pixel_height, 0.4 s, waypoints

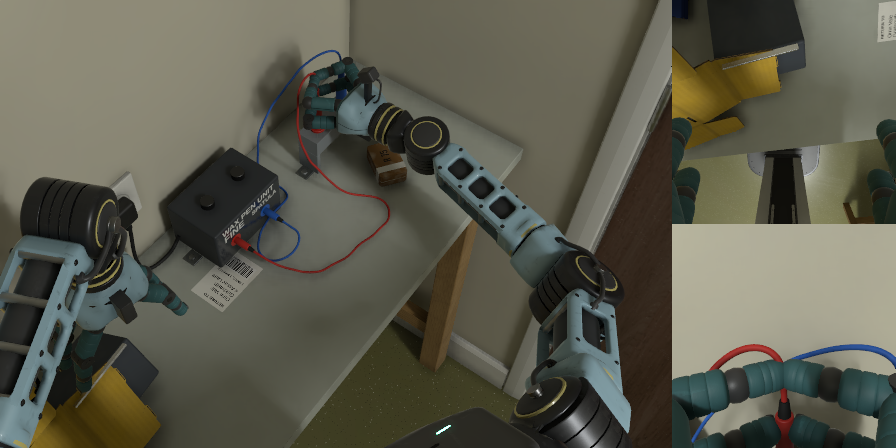R -43 917 915, -80 1 60, 60 0 80, 0, tips 19 -5 107, 19 5 108, -19 10 108, -19 -9 107. L -238 824 431, 0 100 0, 70 0 71, 112, tips 19 66 131, 19 -66 131, -19 -66 131, -19 66 131. Base. Camera 1093, 0 82 58, 100 0 0

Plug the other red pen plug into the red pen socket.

R307082171500500500500t500512488i500482481m500482482r500518483 L122332269 B500500501
